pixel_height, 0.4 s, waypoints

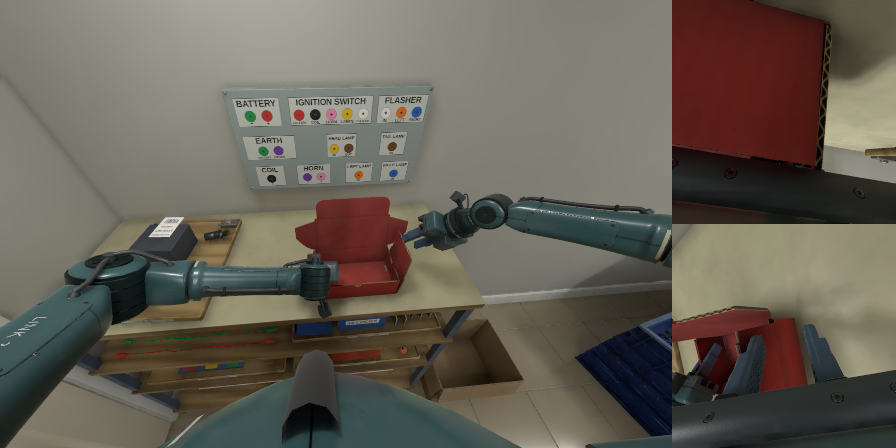R 203 445 433, -50 79 37, 86 50 8, 40. L -58 523 406, -7 71 70, -100 -1 -9, 9. Base. Camera 553, 0 66 75, 100 0 0

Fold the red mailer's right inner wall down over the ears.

R393246093515509500507 L315269021502500500491
